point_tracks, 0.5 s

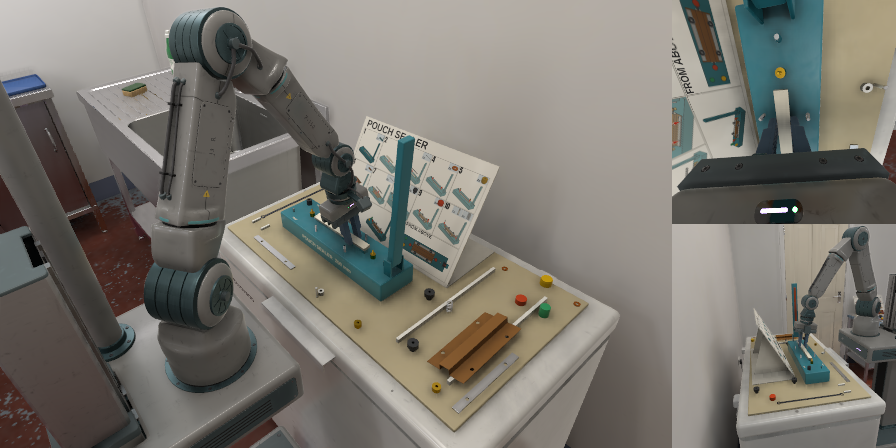R 40 29 1114, 20 75 63, -75 53 -39, 18. Base. Camera 764, -6 -81 -58
0: (341.8, 195.7, 1.038)
1: (357.4, 230.9, 1.121)
2: (345.7, 239.5, 1.107)
base: (0.000, 0.000, 0.000)

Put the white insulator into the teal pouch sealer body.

0: (350.2, 194.5, 1.050)
1: (357.9, 234.2, 1.127)
2: (347.2, 240.1, 1.111)
